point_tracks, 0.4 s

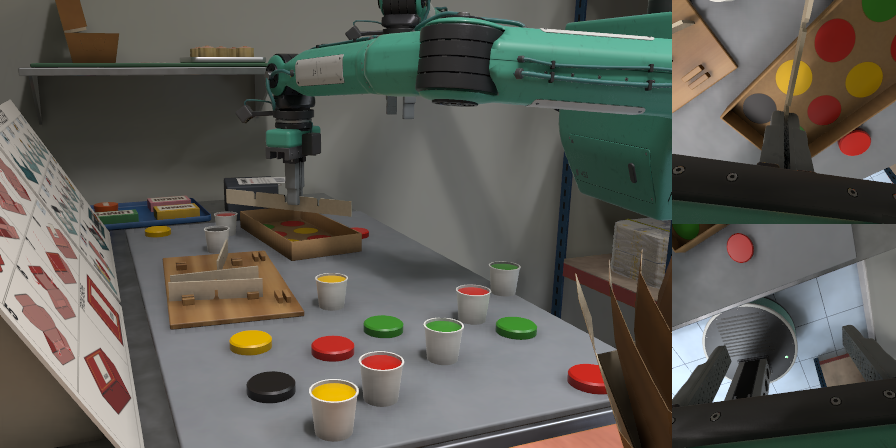R 123 -219 1304, 0 97 23, -18 -23 96, 110. L -71 -46 1178, 0 97 23, 45 -21 87, 2. Base. Camera 332, 0 -97 -23
0: (399.8, 45.2, 1.276)
1: (408.1, 111.8, 1.242)
2: (390.0, 107.2, 1.366)
10: (292.9, 127.2, 1.150)
11: (297.4, 195.3, 1.188)
12: (290.9, 197.5, 1.168)
base: (0.000, 0.000, 0.000)

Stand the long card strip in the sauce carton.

0: (399.9, 45.3, 1.276)
1: (408.1, 111.9, 1.242)
2: (390.0, 107.3, 1.366)
10: (295.8, 129.0, 1.174)
11: (301.0, 196.0, 1.209)
12: (292.6, 197.5, 1.195)
